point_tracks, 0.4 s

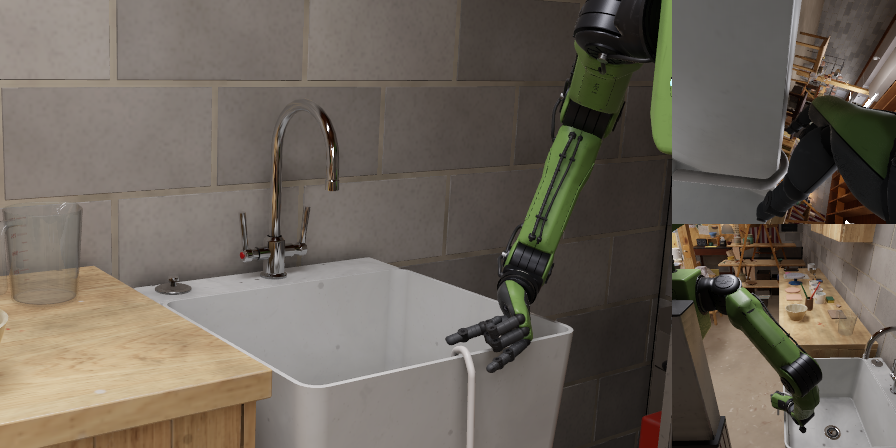R 213 199 1472, -84 46 -29, 44 27 -86, 67, tips 15 -10 123, 14 101 125, 6 43 68, -10 42 60. Camera 1341, 4 -98 -20
0: (533.2, 314.3, 1.507)
1: (457.2, 341.3, 1.509)
2: (489.1, 362.9, 1.435)
3: (0.015, -0.010, 0.123)
4: (0.014, 0.101, 0.125)
5: (0.006, 0.043, 0.068)
6: (-0.010, 0.042, 0.060)

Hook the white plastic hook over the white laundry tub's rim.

0: (537.5, 292.2, 1.523)
1: (463.1, 313.0, 1.501)
2: (502.6, 324.6, 1.427)
3: (0.015, -0.012, 0.123)
4: (0.015, 0.105, 0.123)
5: (0.006, 0.044, 0.074)
6: (-0.010, 0.041, 0.065)
